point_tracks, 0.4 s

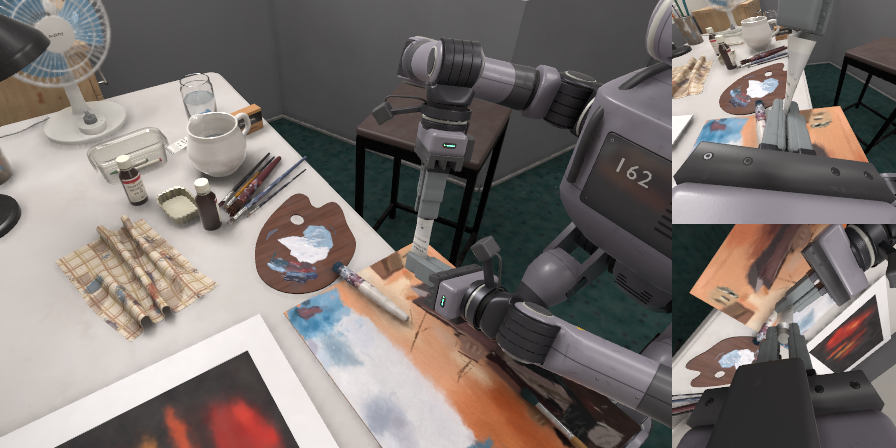R 138 -26 710, -11 91 39, 3 40 -92, 15. L 130 61 745, -54 -37 76, 84 -12 53, 6. Camera 663, -2 -73 -69
0: (441.5, 127.8, 0.662)
1: (423.4, 201.9, 0.726)
2: (428.4, 210.4, 0.693)
10: (473.0, 297.3, 0.654)
11: (421.9, 259.5, 0.752)
12: (409.8, 262.2, 0.738)

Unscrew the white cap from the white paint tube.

0: (441.3, 127.7, 0.663)
1: (419.9, 204.0, 0.715)
2: (432.2, 207.6, 0.706)
10: (472.6, 297.2, 0.653)
11: (421.3, 259.6, 0.751)
12: (409.6, 262.3, 0.738)
